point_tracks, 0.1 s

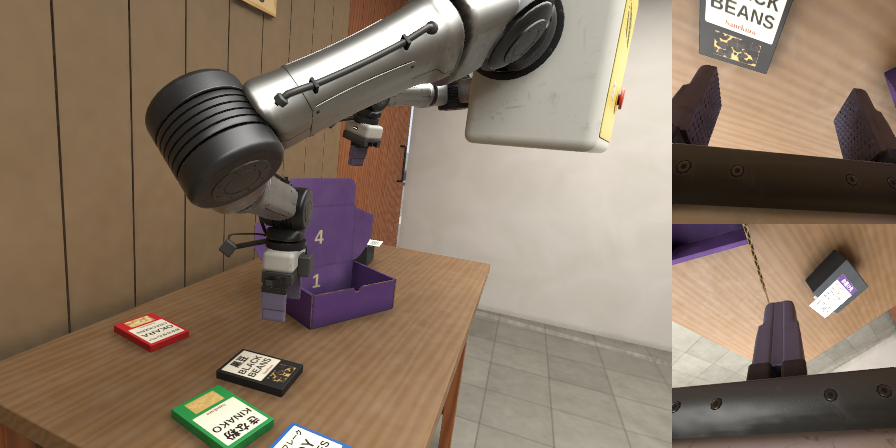R 54 -168 1132, -20 91 37, -57 -41 71, 0. L -96 140 763, -8 97 21, 16 -20 97, 94. Base. Camera 424, 8 -98 -21
0: (365.6, 114.6, 1.088)
1: (357.4, 160.9, 1.125)
2: (352.9, 158.6, 1.139)
10: (285.3, 236.0, 0.738)
11: (289.9, 289.8, 0.818)
12: (272.0, 313.6, 0.708)
base: (0.000, 0.000, 0.000)

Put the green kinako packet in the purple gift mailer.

0: (365.6, 114.5, 1.088)
1: (357.4, 160.9, 1.125)
2: (352.9, 158.5, 1.139)
10: (269.4, 245.0, 0.685)
11: (280.4, 302.3, 0.764)
12: (249.3, 328.2, 0.657)
